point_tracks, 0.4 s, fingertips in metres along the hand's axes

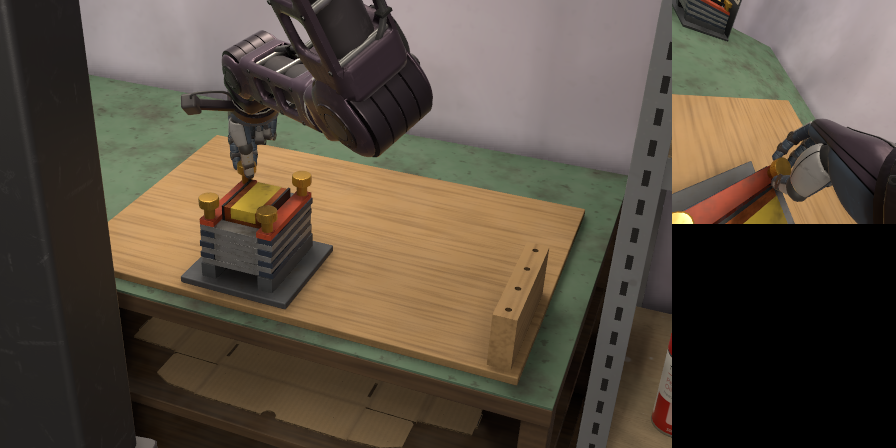R -120 -77 1243, -1 86 51, -16 -51 85, 14, tips 8 25 104, 21 50 105, 1 53 104, -8 36 47, -18 35 43. Base. Camera 700, 1 -86 -51
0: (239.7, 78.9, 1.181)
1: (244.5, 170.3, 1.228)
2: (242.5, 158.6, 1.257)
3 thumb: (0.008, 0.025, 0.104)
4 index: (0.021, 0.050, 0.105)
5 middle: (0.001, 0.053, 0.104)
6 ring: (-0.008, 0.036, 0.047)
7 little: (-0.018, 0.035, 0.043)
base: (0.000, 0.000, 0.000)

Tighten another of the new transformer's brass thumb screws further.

0: (240.0, 79.0, 1.181)
1: (244.3, 167.9, 1.234)
2: (242.9, 161.1, 1.251)
3 thumb: (0.022, 0.059, 0.086)
4 index: (0.017, 0.028, 0.093)
5 middle: (0.004, 0.036, 0.097)
